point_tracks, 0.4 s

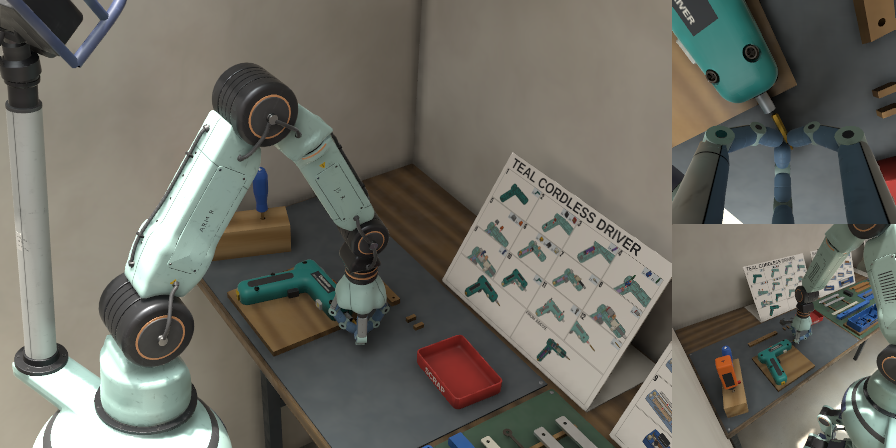R 44 208 1812, -1 79 62, 90 28 -34, 5, tips 0 -10 132, 10 7 132, -9 3 132. Base. Camera 1263, 0 -80 -59
0: (360.0, 285.8, 1.738)
1: (352.3, 331.1, 1.816)
2: (364.4, 335.3, 1.808)
3: (0.000, -0.010, 0.132)
4: (0.010, 0.007, 0.132)
5: (-0.009, 0.003, 0.132)
base: (0.000, 0.000, 0.000)

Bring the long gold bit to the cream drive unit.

0: (363.0, 292.1, 1.731)
1: (352.4, 332.2, 1.818)
2: (361.8, 336.6, 1.812)
3: (0.000, -0.008, 0.130)
4: (0.006, 0.003, 0.130)
5: (-0.006, 0.004, 0.130)
base: (0.000, 0.000, 0.001)
